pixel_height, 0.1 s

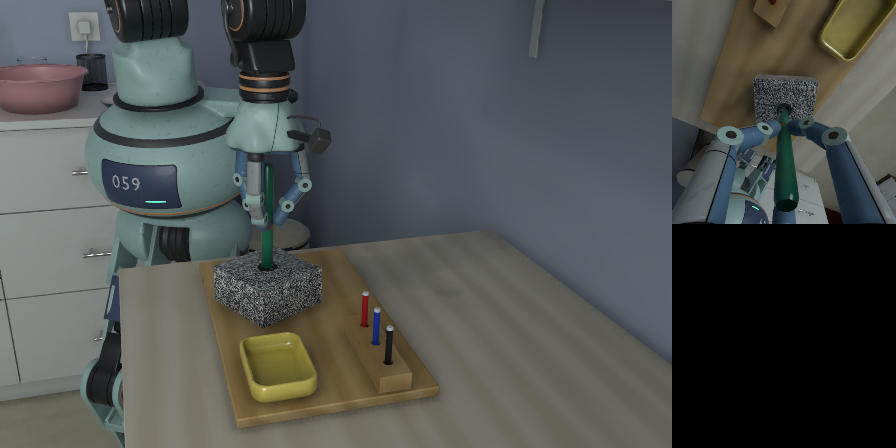R -79 313 785, 0 100 0, -95 0 -30, 10, tips 0 -13 146, 11 6 146, -11 6 145. Base. Camera 446, 1 38 93, 100 -2 0

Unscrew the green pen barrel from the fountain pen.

R266213137500500500490t500509496i485494492m510493494 B500500500
